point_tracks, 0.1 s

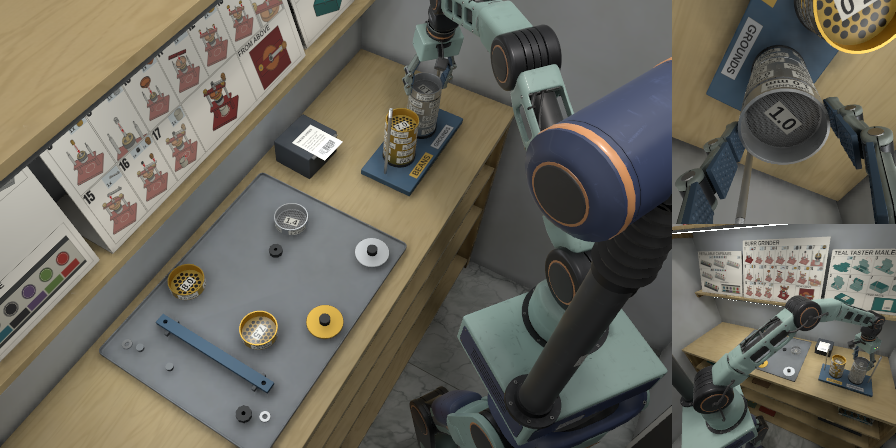R 221 -343 1587, -4 45 89, -97 21 -15, 79. Base. Camera 1252, 0 -59 -81
0: (434.2, 48.9, 1.480)
1: (444.4, 78.9, 1.594)
2: (406.2, 86.2, 1.579)
base: (0.000, 0.000, 0.000)

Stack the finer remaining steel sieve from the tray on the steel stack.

0: (434.1, 49.9, 1.482)
1: (442.8, 80.1, 1.596)
2: (407.5, 86.8, 1.582)
